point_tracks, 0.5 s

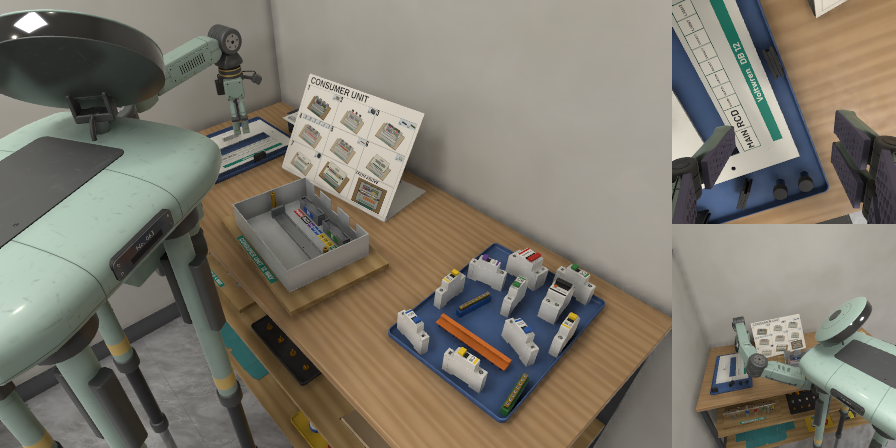R -291 -303 1454, 3 78 62, 31 59 -75, 75. Base. Camera 829, -4 -78 -63
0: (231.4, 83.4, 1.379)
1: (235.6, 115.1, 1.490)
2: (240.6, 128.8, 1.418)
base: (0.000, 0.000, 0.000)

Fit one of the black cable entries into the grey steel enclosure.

0: (249.8, 98.5, 1.435)
1: (249.7, 131.1, 1.530)
2: (261.5, 138.2, 1.492)
